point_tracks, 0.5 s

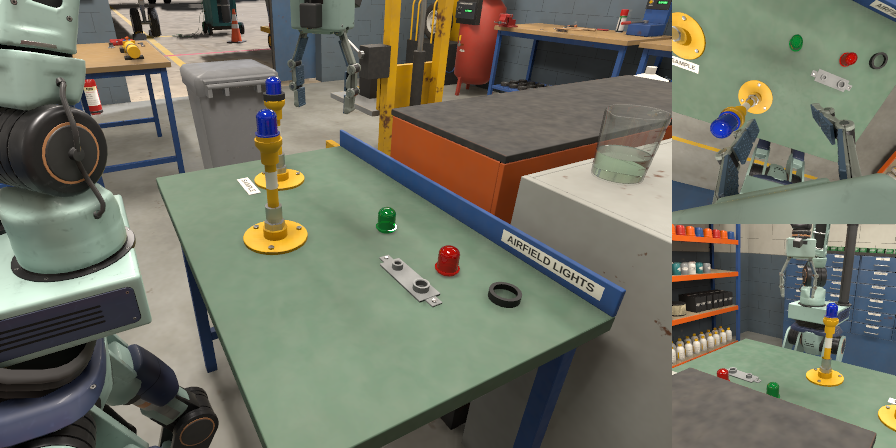R -23 -231 819, 0 87 50, 89 23 -39, 92. Base. Camera 1335, 0 -87 -49
0: (321.9, 29.4, 0.759)
1: (297.2, 95.8, 0.841)
2: (349.8, 102.8, 0.797)
base: (0.000, 0.000, 0.000)

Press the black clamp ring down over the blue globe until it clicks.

0: (381.9, 64.5, 0.739)
1: (351.0, 129.5, 0.820)
2: (408.5, 137.6, 0.778)
